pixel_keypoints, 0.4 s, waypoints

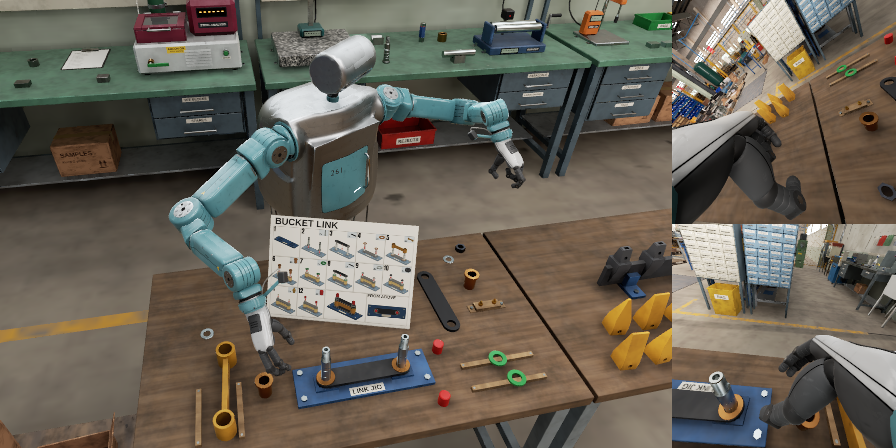R -116 310 1170, 52 64 56, -10 70 -71, 57, tips 15 10 125, 21 80 126, 4 84 125. L 527 -127 1540, -2 79 62, -61 -50 62, 33, tips 15 -14 109, 15 -80 110, 7 -44 74. Base. Camera 1118, 2 -79 -62

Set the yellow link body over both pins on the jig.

R408640491439672481429703497t500509500i500491500m500488500 L675388500t500500500i500500500m500500500 B500500500
